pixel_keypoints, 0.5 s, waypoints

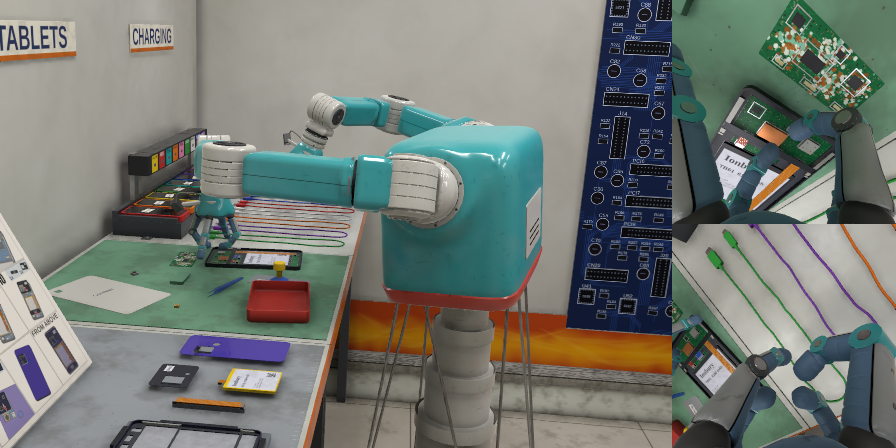R -106 -73 1818, -39 89 25, 92 38 8, 6, tips 0 0 123, 19 0 91, 0 19 91, -19 0 91. L -263 53 1648, -3 97 24, -99 -7 15, 17, tips 0 15 111, 96 0 109, 0 -15 111, -90 0 114. Base. Camera 1303, 4 -97 -25

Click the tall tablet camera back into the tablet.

R474385500449449500461457500i500500501m500501500r500500501 L318467443312549450328554439t500500501i500500500m500499500r497500497
